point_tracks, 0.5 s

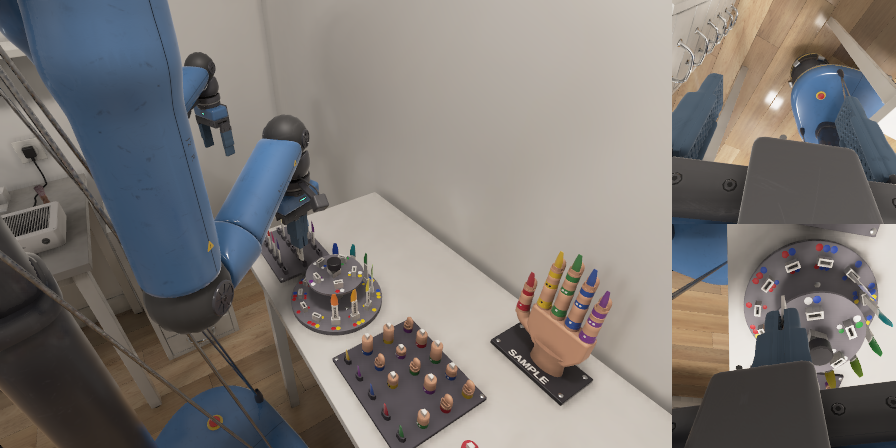R -76 32 795, 4 81 59, 66 -46 59, 2. L -345 -229 1148, 5 81 58, 76 35 -55, 94. Base. Camera 634, -5 -81 -58
0: (291.6, 188.1, 0.725)
1: (294.1, 241.3, 0.788)
2: (301.9, 236.0, 0.802)
10: (208.3, 105.5, 1.078)
11: (229.8, 150.3, 1.116)
12: (207.0, 141.2, 1.179)
base: (0.000, 0.000, 0.000)

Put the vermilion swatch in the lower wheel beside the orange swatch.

0: (305.2, 230.0, 0.674)
1: (308.3, 283.6, 0.737)
2: (314.1, 277.1, 0.751)
10: (208.3, 105.5, 1.078)
11: (229.8, 150.3, 1.116)
12: (206.9, 141.1, 1.179)
